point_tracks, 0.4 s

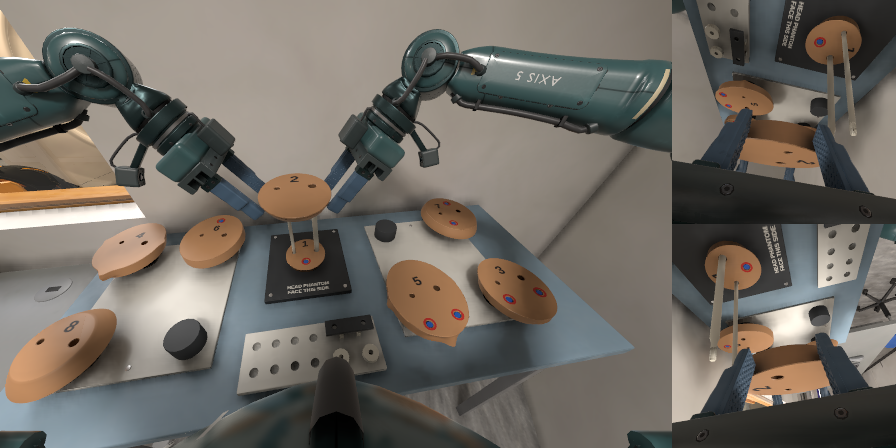R -4 -52 374, -58 68 45, 15 64 -76, 60. L -127 -42 359, 58 56 59, -15 -64 75, 61. Base. Head 0 40. Camera 459, 0 -76 -64
0: (380.7, 129.2, 0.319)
1: (329.2, 179.8, 0.404)
2: (336.0, 205.6, 0.343)
10: (181.7, 137.9, 0.288)
11: (258.2, 183.8, 0.389)
12: (252.4, 211.8, 0.329)
base: (0.000, 0.000, 0.000)
head: (0.001, 0.701)

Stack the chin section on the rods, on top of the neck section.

0: (371.0, 119.6, 0.345)
1: (324.3, 168.3, 0.431)
2: (329.2, 190.6, 0.371)
10: (194.0, 128.9, 0.319)
11: (263.5, 172.2, 0.419)
12: (258.3, 196.3, 0.359)
